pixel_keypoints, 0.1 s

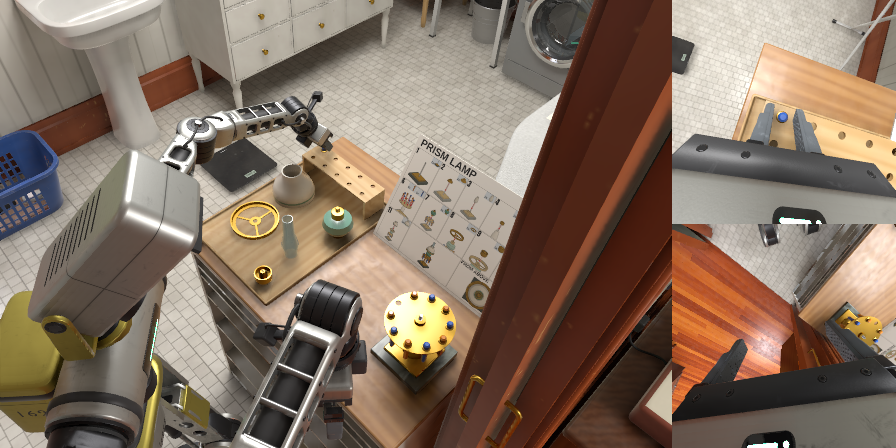R -5 238 792, 0 66 75, -5 -75 66, 110. L -35 -230 1595, 35 26 90, 75 50 -44, 28. Base. Camera 1151, 0 -66 -75

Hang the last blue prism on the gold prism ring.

R494685500 L471356504 B500500500
